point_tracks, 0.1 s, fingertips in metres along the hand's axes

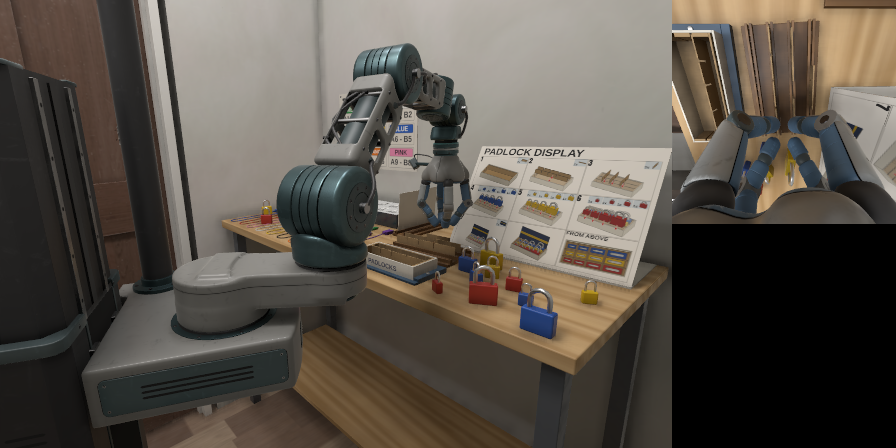R 269 -12 951, 4 97 24, 99 -2 -12, 23, tips 0 -21 158, 21 0 158, 0 21 158, -21 0 158. Base. Camera 1146, -4 -97 -24
0: (444.2, 170.0, 0.922)
1: (434.2, 218.4, 0.953)
2: (451.8, 218.1, 0.949)
3 thumb: (0.000, -0.021, 0.158)
4 index: (0.021, 0.000, 0.158)
5 middle: (0.000, 0.021, 0.158)
6 ring: (-0.021, 0.000, 0.158)
base: (0.000, 0.000, 0.000)

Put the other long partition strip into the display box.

0: (429.8, 177.5, 0.947)
1: (420.3, 224.5, 0.977)
2: (437.1, 224.2, 0.974)
